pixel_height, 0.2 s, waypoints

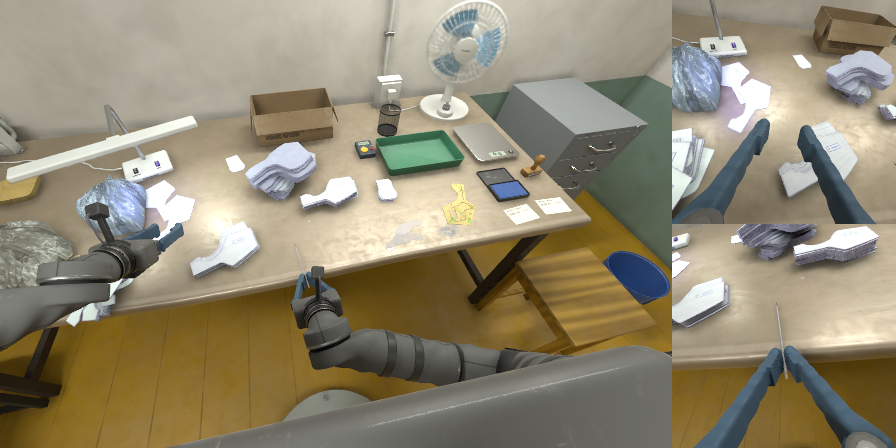R -75 660 331, -26 58 77, 95 0 32, 2. L -403 532 392, -4 57 82, 100 0 4, 40. Camera 670, 0 79 61, 100 0 0

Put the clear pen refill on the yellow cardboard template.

R308272040500500500498 L165230138500500500500
